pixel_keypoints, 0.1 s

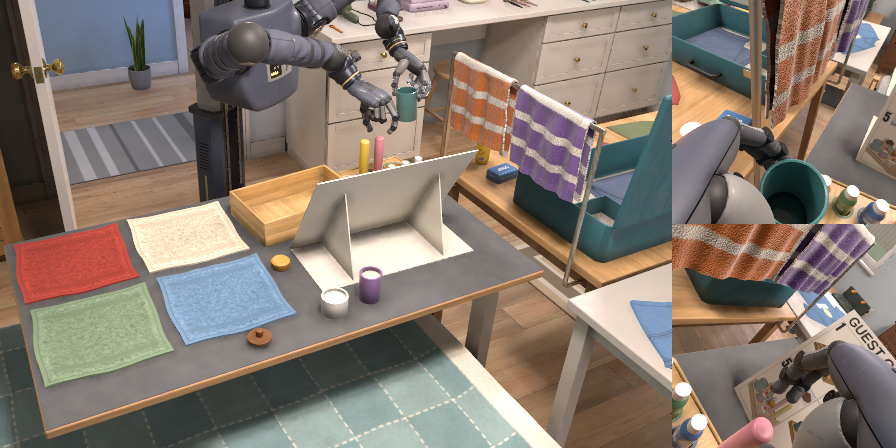R 117 -254 1878, 15 88 45, 89 9 -45, 45, tips 15 17 124, 24 77 125, 6 77 126, -10 40 66, -22 39 60. L 205 -373 2040, -23 97 -11, -96 -20 17, 53, tips 15 -11 124, 24 -78 126, 6 -80 125, -10 -43 56, -22 -42 50. Base. Camera 1004, 3 -85 -53

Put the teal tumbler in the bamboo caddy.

R535281491531348490550349492t500500500i500500500m500500500r500500499l500500500 L579246500560301499580307501t502473495i498515497m500513496r500500500l501501501
